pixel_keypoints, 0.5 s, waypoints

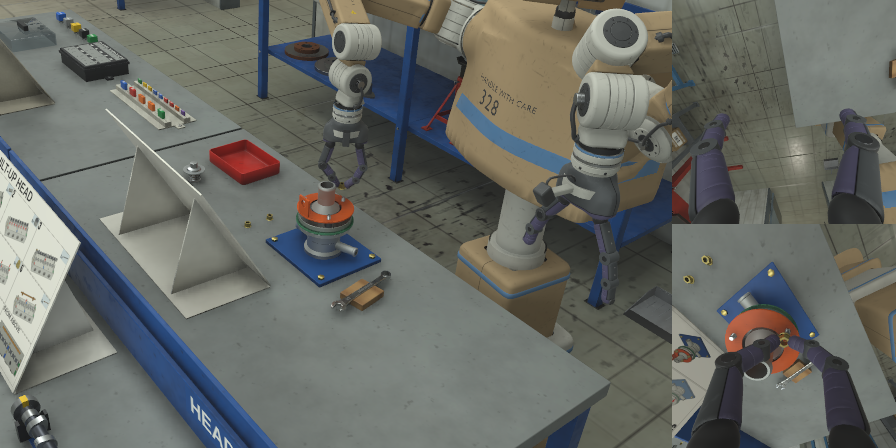R 13 -90 1642, -6 85 53, 100 5 4, 8, tips 0 -12 146, 0 12 146. L 313 53 1040, -6 84 53, -50 -49 72, 126, tips 0 75 146, 0 -74 147. Base. Camera 961, 6 -84 -53

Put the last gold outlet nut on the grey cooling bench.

R435373565430444563439445563t500509495i500487494 L749441501692515500768600500 B500500500
